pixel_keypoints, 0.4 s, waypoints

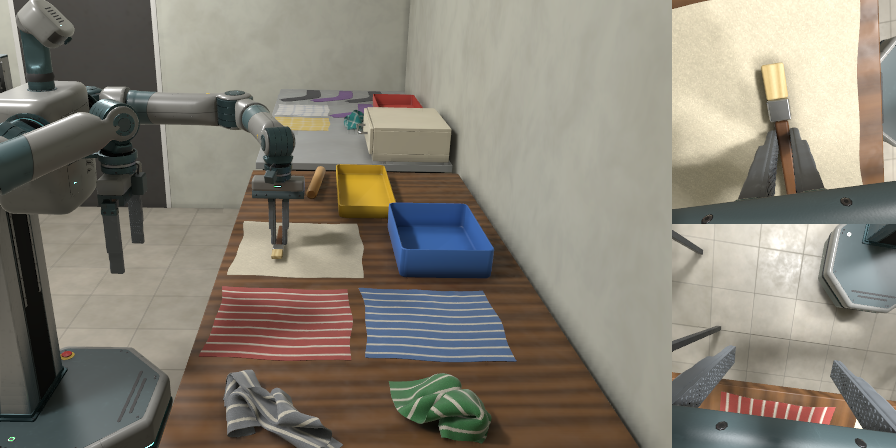R -406 54 1240, -3 93 37, -2 -38 93, 128. L -147 39 1646, -2 93 37, -100 -2 -1, 17. Base. Camera 676, 2 -93 -37

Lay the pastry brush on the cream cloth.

R287453500281564500303517500 L442458500438523501449523501 B500500500
